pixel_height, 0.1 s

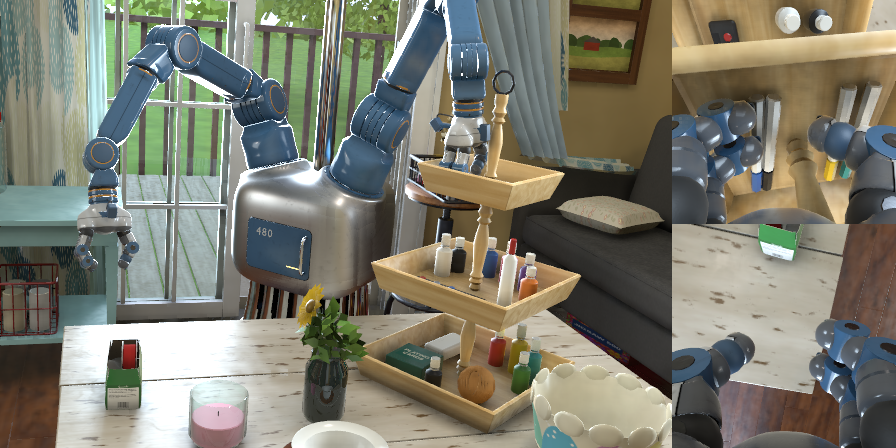R -428 547 1538, 17 91 -38, -91 0 -41, 42, tips 0 -33 116, 15 31 117, -15 31 117. L 290 301 1530, 14 99 4, 66 -12 74, 32, tips 0 28 106, 15 -27 108, -15 -27 108. Camera 743, 2 27 96, 100 -8 0

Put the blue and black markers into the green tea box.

R106259195500500500501t500500500i500500500m500500500 L467172441500500500506t500503502i500498501m500497501
